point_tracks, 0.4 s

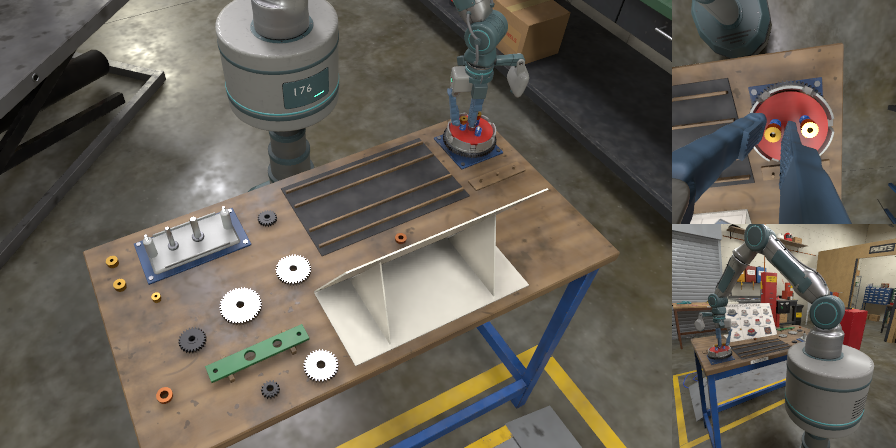R 333 -261 1513, 2 64 77, 100 -4 1, 24. Base. Camera 1084, -1 -64 -77
0: (475.7, 79.4, 1.421)
1: (459.3, 119.3, 1.513)
2: (476.6, 118.6, 1.514)
base: (0.000, 0.000, 0.000)

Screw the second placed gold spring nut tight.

0: (473.0, 77.1, 1.427)
1: (461.5, 121.3, 1.508)
2: (469.3, 111.8, 1.531)
